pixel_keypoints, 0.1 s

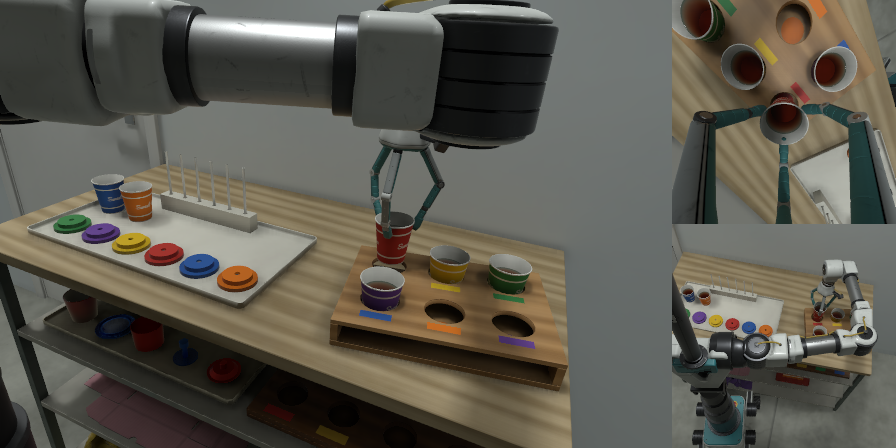R 106 0 795, -5 90 44, -100 -1 -10, 60, tips 0 -36 199, 32 18 199, -32 18 199. Base. Camera 478, 5 -90 -43

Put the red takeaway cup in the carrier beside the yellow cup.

R564412505574507504539506506t500506499i492494498m507495498 B500500500
